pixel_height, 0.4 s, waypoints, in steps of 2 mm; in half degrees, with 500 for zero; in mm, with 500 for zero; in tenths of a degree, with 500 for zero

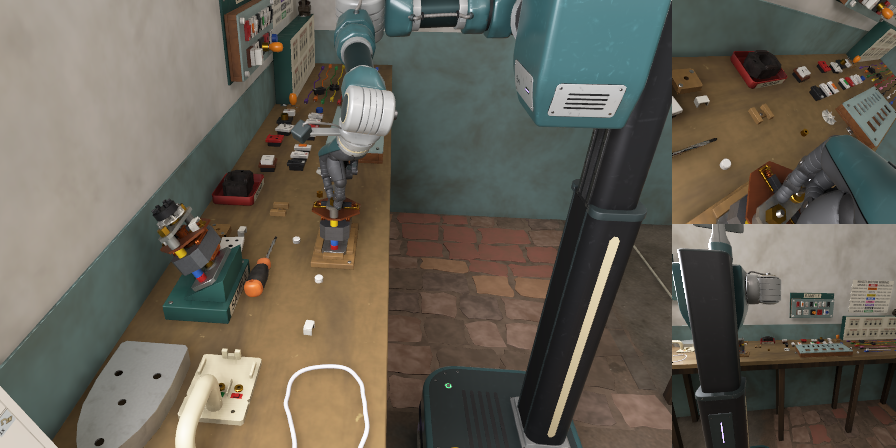R -4 441 844, 0 100 -1, -36 0 93, 13, tips 15 27 124, 15 66 125, 7 43 67, -10 41 59, -22 40 54. Base. Camera 1375, 0 51 86, 100 0 0

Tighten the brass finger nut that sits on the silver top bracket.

R333196467501415501499t500501500i500500500m500500504r500499505l500500503
